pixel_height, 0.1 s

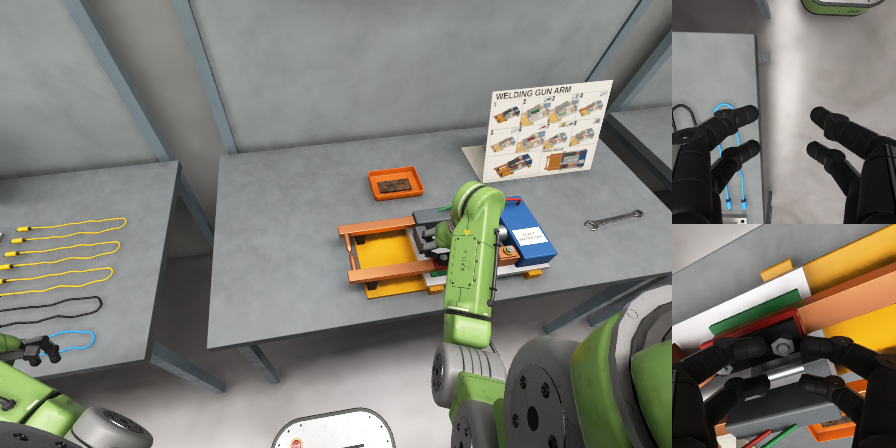R 282 722 425, 4 99 16, -98 0 21, 26, tips 19 -21 131, 18 21 131, -18 20 130, -18 -20 131. L -566 661 115, 0 100 0, 16 0 -99, 45, tips 19 31 146, 18 -31 146, -18 -31 147, -18 31 146. Base. Head -9 54. Camera 826, 0 81 58, 100 0 0

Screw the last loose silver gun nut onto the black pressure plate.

R439252104500439500499t500500500i500500500m500500499r500500500 L036376165500500500501i500499500m500499500r500500500 B500500500
